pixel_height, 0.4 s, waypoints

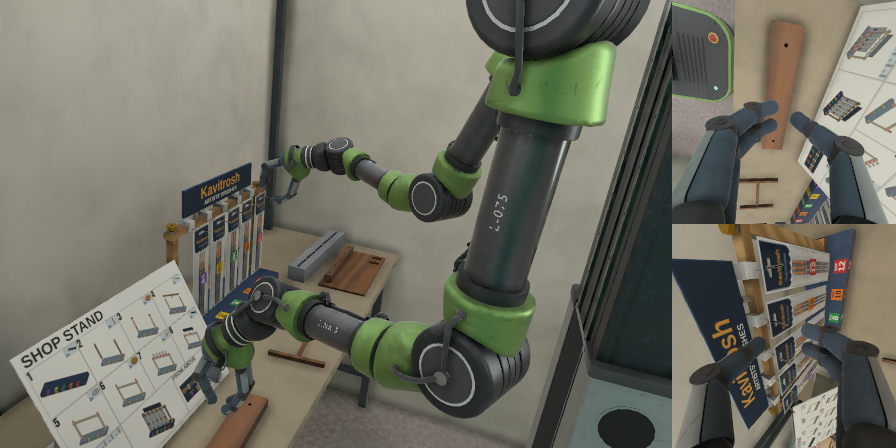R -140 433 1344, -59 78 20, 74 63 -25, 38, tips 0 -28 145, 12 27 147, -12 27 147. L -141 631 733, -10 99 3, -98 -10 20, 13, tips 0 16 145, 12 -14 147, -12 -14 147. Base. Camera 794, 4 36 93, 99 -10 0

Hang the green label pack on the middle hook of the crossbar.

R298183396500500499501t500499500i500501500m500501500 L220398163500500501501t500500500i500499500m500499500 B500500500
